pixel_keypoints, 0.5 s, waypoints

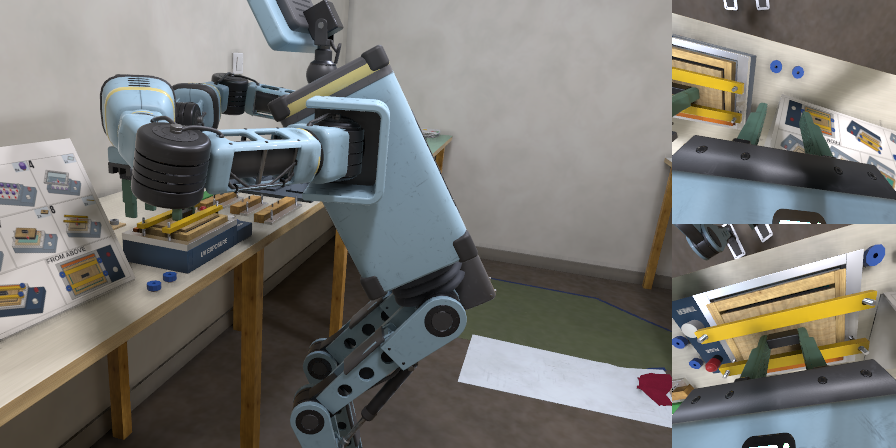R -341 -25 1224, -6 95 30, -32 26 -91, 39. L -368 -31 1034, -7 95 30, -31 26 -91, 46. Base. Camera 1250, 6 -95 -29

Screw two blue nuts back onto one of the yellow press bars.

R347400499357473504338485493 L303380500293481497318467504 B500500500
